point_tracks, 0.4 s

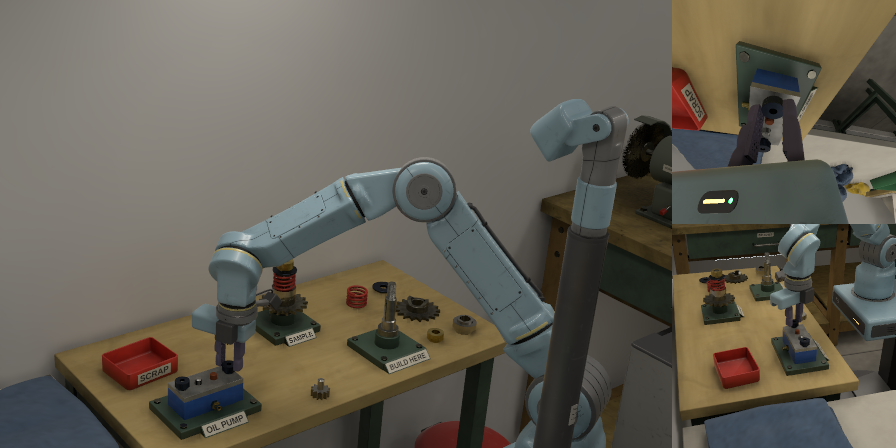R -173 237 1802, -6 92 40, 90 22 -37, 23. Base. Camera 1029, 6 -92 -40
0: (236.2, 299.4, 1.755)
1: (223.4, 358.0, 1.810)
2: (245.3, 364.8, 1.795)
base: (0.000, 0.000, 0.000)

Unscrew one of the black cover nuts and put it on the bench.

0: (237.2, 295.9, 1.762)
1: (228.9, 358.7, 1.805)
2: (239.9, 356.9, 1.814)
